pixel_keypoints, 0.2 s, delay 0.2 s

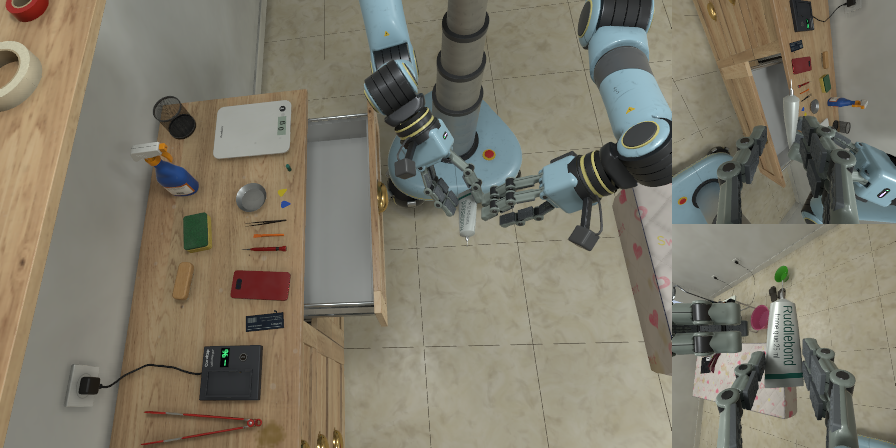R 220 -40 796, 59 75 31, -70 28 66, 39. L 259 -17 751, -61 32 73, -77 -45 -45, 36. Camera 1878, -17 -36 -92

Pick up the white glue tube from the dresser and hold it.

R590380500641457502613471498 L707449522630477522651501519
